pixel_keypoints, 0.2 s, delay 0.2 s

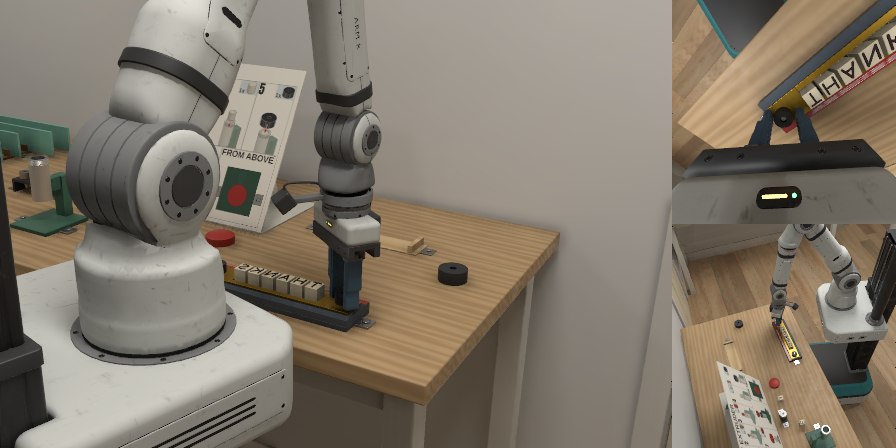R 11 96 1107, -2 94 35, -43 -32 84, 33. Base. Camera 513, 2 -94 -35

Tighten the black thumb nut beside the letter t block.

R509480499513607513503599486 B500500500
